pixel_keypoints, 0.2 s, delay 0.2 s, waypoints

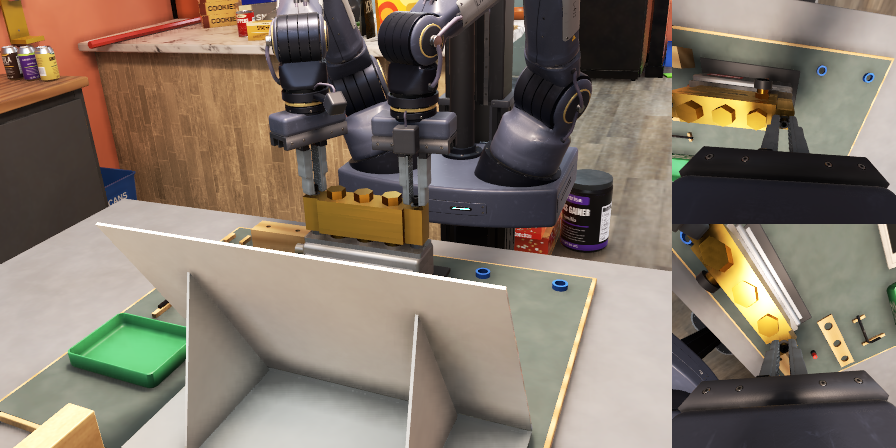R -34 -62 1058, 8 91 41, -81 30 -51, 12. L 116 -41 986, 7 91 40, 91 10 -40, 12. Base. Camera 542, -8 -91 -41

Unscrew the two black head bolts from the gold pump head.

R469328501477437502476443501 L576336500584453511572458490 B500500500
